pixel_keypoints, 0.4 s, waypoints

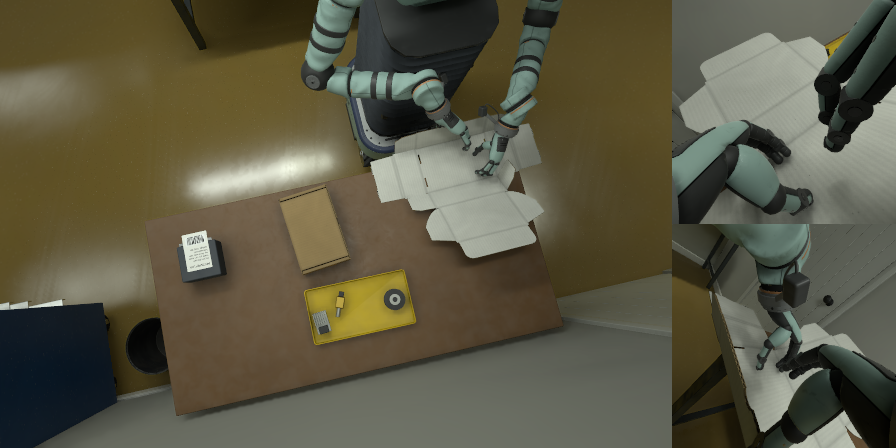R 336 -249 1241, 16 27 95, 74 60 -30, 81, tips 12 -15 101, 18 86 105, 3 85 105. L 418 -182 1279, -36 23 91, -11 -97 21, 43, tips 14 -12 105, 18 -68 106, 4 -68 105. Base. Camera 1975, 0 -14 -99

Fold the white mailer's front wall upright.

R632357504607359497629394518t499513503i500500500m500501500 L667384508636391508641425507t493503500m500501500 B500500500
